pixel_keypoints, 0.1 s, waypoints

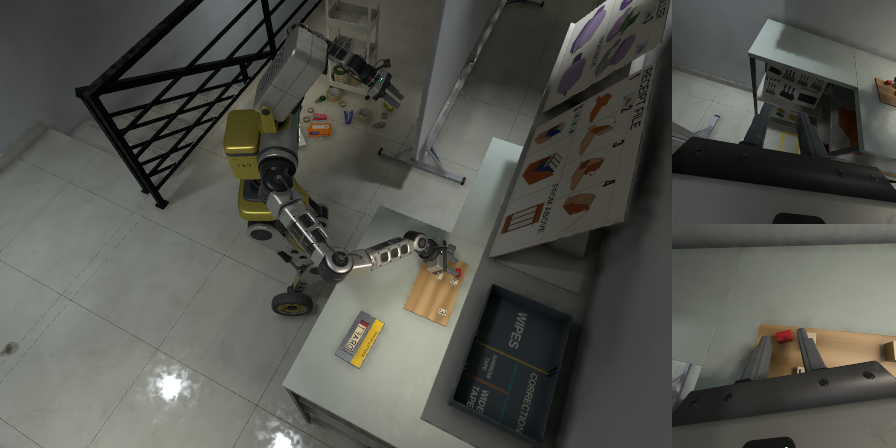R 400 145 1508, 73 43 53, -13 84 -52, 36. L 238 -468 1695, 78 54 31, -37 80 -47, 36. Base. Camera 1439, -3 -52 -85

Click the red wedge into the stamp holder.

R595540502617550502616572502 L538285500559323500563308500 B500500500
